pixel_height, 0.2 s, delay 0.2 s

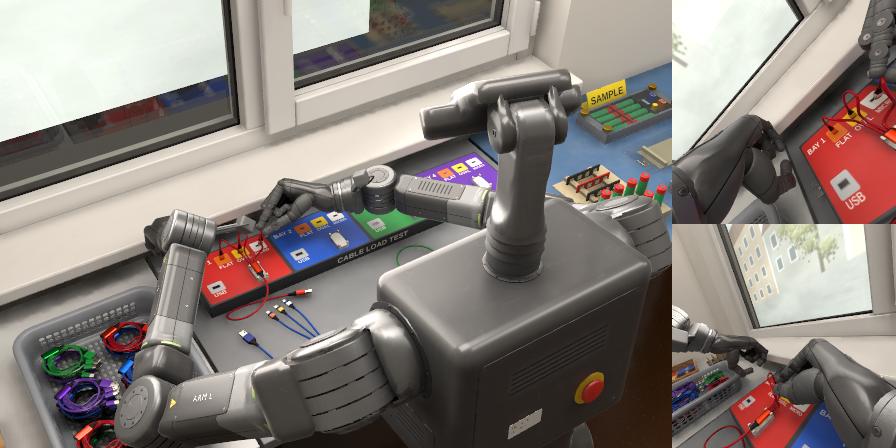R -125 1060 1184, -69 45 -57, -73 -37 58, 0, tips 15 37 126, 17 51 126, 6 44 66, -10 41 59, -22 41 54. L -279 1094 1126, -15 98 12, 38 16 -91, 5, tips 18 -32 106, 18 -62 108, 6 -44 74, -10 -40 66, -21 -39 60. Base. Camera 1160, 0 67 75, 100 0 0

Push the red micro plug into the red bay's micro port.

R263225101500500500501t501512497i501493498m500500500r500499500l500500500 L177260066500500500499t500500500i500500500m500500500r500500499l500500500 B500500500
